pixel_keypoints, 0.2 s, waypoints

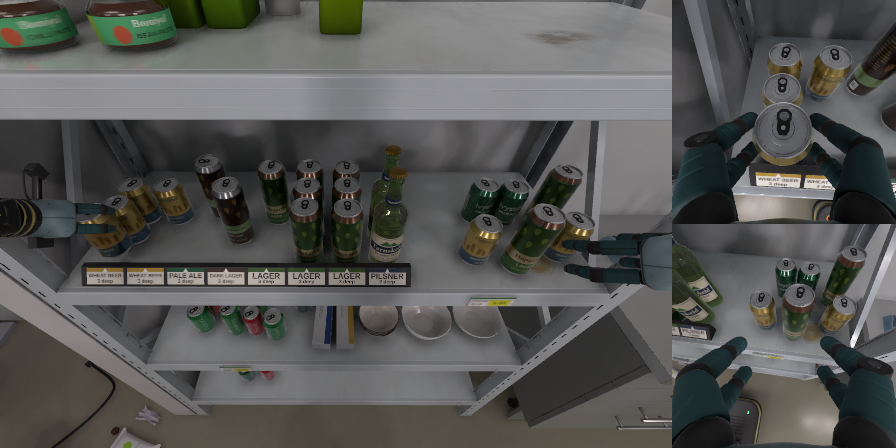R 402 45 446, -9 0 100, 99 -10 9, 75, tips 19 -46 131, 19 46 131, -19 46 131, -19 -45 131. L -498 -7 601, -2 1 100, 100 -3 2, 51, tips 18 33 130, 19 -34 131, -19 -35 131, -19 34 131. Base. Head 0 45. Camera 556, 0 -70 -71

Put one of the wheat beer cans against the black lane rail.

R864560499734548499790538499i500499500m500500500r500500500 L202497525273498520245500520t500485497i500524494m500524494r500476494 B500500500 E500500
